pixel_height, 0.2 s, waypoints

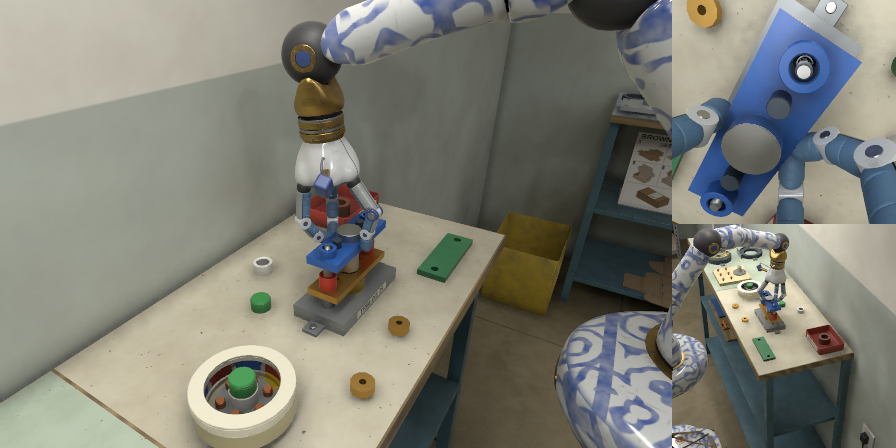R 2 331 579, 12 99 -3, -85 12 51, 30, tips 0 -47 146, 5 10 140, -6 10 141. Base. Camera 431, 0 47 88, 100 0 0

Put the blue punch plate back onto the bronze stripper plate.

R336240093500500500485t500545482i489472484m513473483 B500500500
